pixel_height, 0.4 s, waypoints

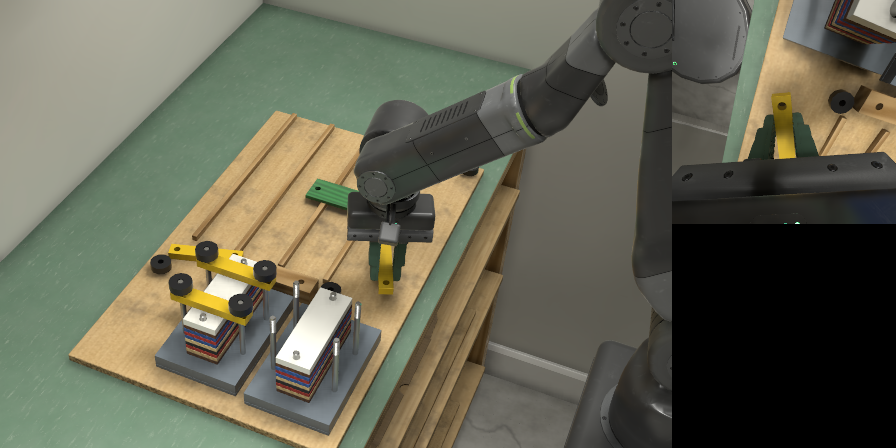R 94 948 972, 0 100 0, -100 0 0, 19. Base. Camera 1008, 2 66 75, 100 -3 0

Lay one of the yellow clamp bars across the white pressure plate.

R368254143501457499490 B500500500
